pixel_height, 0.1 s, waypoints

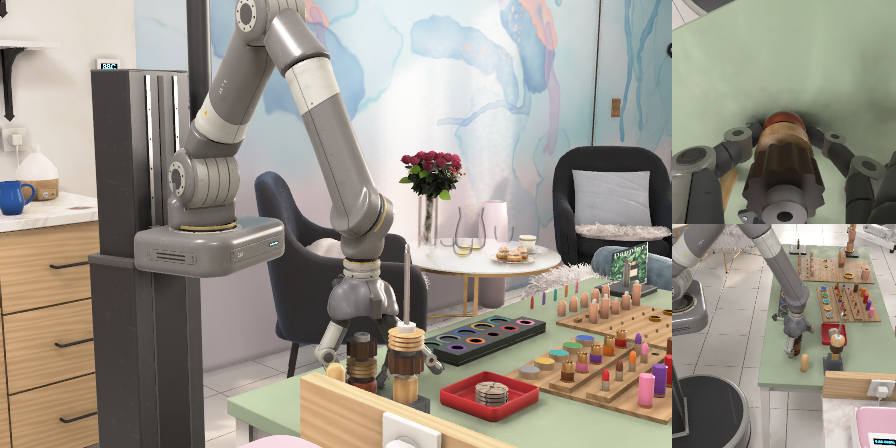R 43 475 1253, 0 100 0, 93 0 36, 47, tips 0 -36 176, 30 125 157, 0 34 179, -30 125 157. Base. Camera 501, 0 17 99, 100 0 0

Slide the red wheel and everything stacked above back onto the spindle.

R361377026499500500484t500510497i500493506m500483495r500493506 B500500500
